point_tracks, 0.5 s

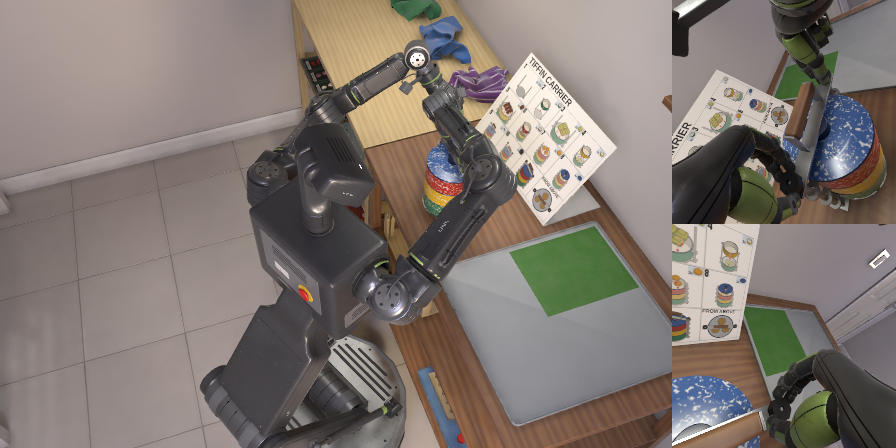R 351 -137 1649, 3 61 79, 86 39 -33, 19, tips 17 31 124, 24 63 125, 6 67 125, -10 43 56, -22 42 51. L 300 -271 1753, 4 60 80, -86 -38 33, 19, tips 15 -30 124, 24 -65 125, 6 -63 124, -10 -43 56, -22 -42 51. Base. Camera 2286, -4 -60 -80
0: (476.0, 138.0, 1.554)
1: (462.3, 168.1, 1.655)
2: (476.2, 173.5, 1.643)
3: (0.017, 0.031, 0.124)
4: (0.024, 0.063, 0.125)
5: (0.006, 0.067, 0.125)
6: (-0.010, 0.043, 0.056)
7: (-0.022, 0.042, 0.051)
10: (447.7, 92.3, 1.657)
11: (436.7, 123.1, 1.759)
12: (449.6, 127.8, 1.746)
13: (0.015, -0.030, 0.124)
14: (0.024, -0.065, 0.125)
15: (0.006, -0.063, 0.124)
16: (-0.010, -0.043, 0.056)
17: (-0.022, -0.042, 0.051)
base: (0.000, 0.000, 0.000)

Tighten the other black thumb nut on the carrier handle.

0: (476.3, 138.2, 1.554)
1: (460.5, 170.9, 1.650)
2: (478.1, 170.8, 1.648)
3: (0.017, 0.028, 0.124)
4: (0.024, 0.066, 0.125)
5: (0.006, 0.070, 0.125)
6: (-0.010, 0.041, 0.056)
10: (447.5, 92.2, 1.657)
11: (438.8, 123.8, 1.757)
12: (447.0, 126.8, 1.749)
13: (0.016, -0.036, 0.123)
14: (0.023, -0.061, 0.124)
15: (0.006, -0.058, 0.123)
16: (-0.010, -0.042, 0.057)
17: (-0.021, -0.041, 0.052)
